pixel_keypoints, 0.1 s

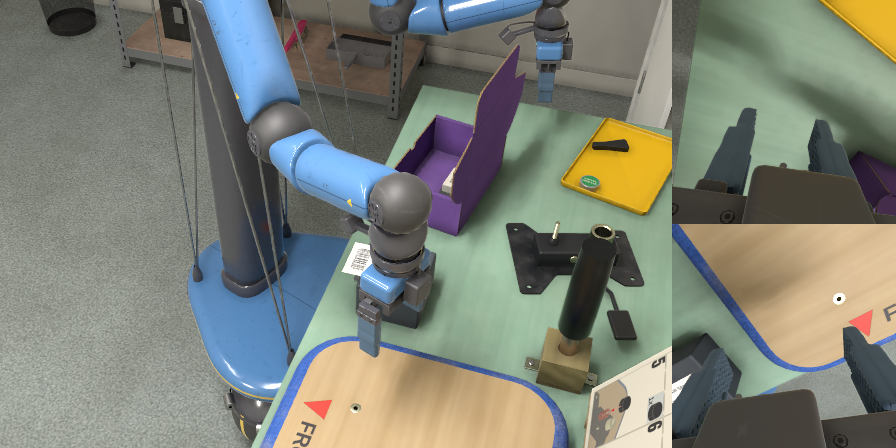R 78 138 1112, 0 73 68, -63 53 -57, 94. L 442 -284 1680, 8 77 63, -18 63 -75, 46. Base. Camera 1049, 0 -73 -68

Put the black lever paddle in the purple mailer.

R559556500 L738234495733323497729297497 B500500500
